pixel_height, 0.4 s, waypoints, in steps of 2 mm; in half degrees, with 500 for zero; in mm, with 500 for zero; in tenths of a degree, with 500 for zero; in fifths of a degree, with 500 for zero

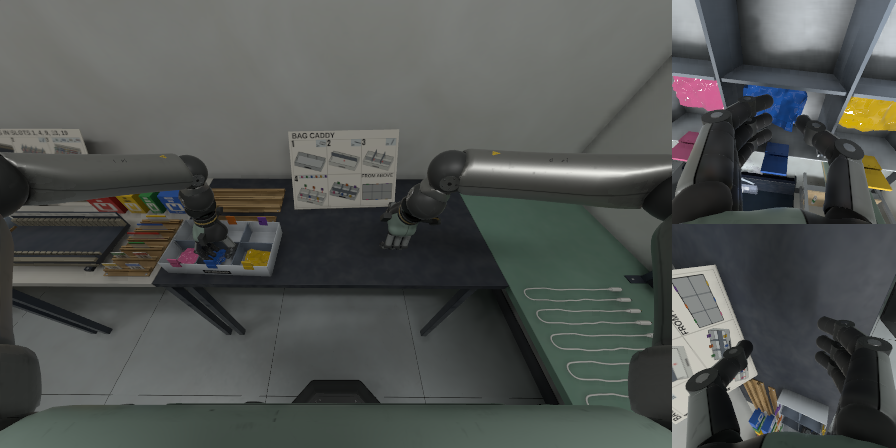R 163 527 437, -10 90 42, 0 42 -91, 75, tips 0 -47 145, 23 46 147, 0 46 147, -23 46 147. L -379 617 407, -10 99 -10, 99 9 -4, 26, tips 0 23 145, 23 -21 147, 0 -21 147, -23 -21 146. Base. Head 0 49. Camera 1431, 0 75 66, 100 0 0

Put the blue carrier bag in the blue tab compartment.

R388228452500500500501t500500500i500501500m500501500r500501500 L217242436509500495501t500500500i500500500m500499500r500500500 B500500500
